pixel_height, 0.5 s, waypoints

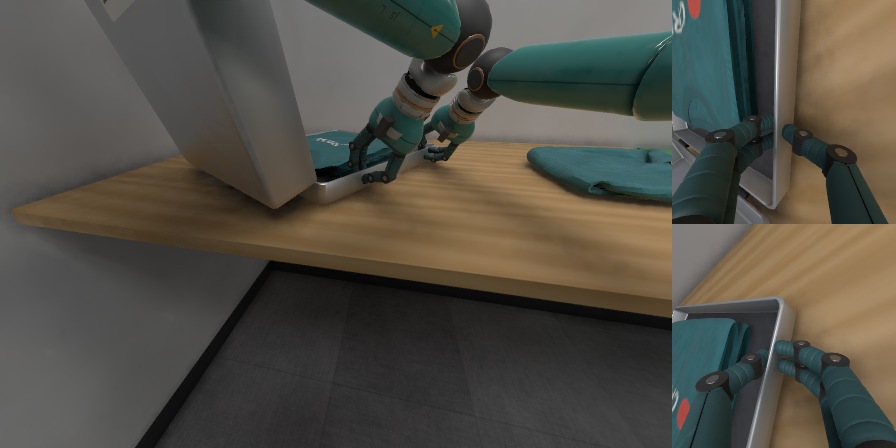R 242 148 625, -6 70 71, 79 47 -40, 3, tips 0 -21 146, 12 -2 141, -12 -1 142. L 56 147 442, -33 84 44, 59 54 -59, 1, tips 0 6 144, 12 -13 146, -12 -12 146. Base. Head 0 30. Camera 179, 0 50 87, 100 0 0

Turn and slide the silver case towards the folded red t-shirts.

R433152030501500501497t500533482i500489494m500485491 L365173032501501501499t500482492i500529481m500526485 B495536463
